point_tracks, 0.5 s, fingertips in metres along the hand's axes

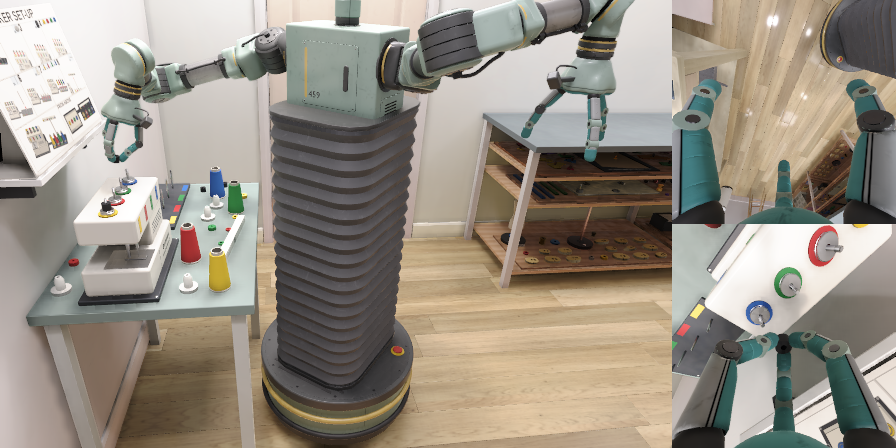R -548 -171 1182, -32 90 30, -85 -13 -52, 14, tips 0 -16 147, 13 7 147, -13 7 146. L 447 -160 904, -3 89 46, -85 -27 46, 142, tips 0 82 147, 71 -41 147, -71 -41 147. Base. Camera 698, 3 -89 -46
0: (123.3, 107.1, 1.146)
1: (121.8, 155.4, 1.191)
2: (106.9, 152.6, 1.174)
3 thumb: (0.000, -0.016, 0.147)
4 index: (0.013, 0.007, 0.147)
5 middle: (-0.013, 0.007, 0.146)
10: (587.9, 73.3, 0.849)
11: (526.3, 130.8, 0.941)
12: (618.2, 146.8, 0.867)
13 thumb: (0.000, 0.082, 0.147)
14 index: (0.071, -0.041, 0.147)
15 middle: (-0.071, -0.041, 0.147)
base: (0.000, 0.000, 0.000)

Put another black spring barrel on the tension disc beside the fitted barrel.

0: (110.6, 119.4, 1.053)
1: (114.3, 172.0, 1.096)
2: (104.9, 172.2, 1.083)
3 thumb: (0.000, -0.006, 0.142)
4 index: (0.003, 0.000, 0.141)
5 middle: (-0.005, 0.000, 0.141)
10: (588.3, 73.5, 0.849)
11: (526.7, 131.0, 0.941)
12: (618.5, 147.0, 0.867)
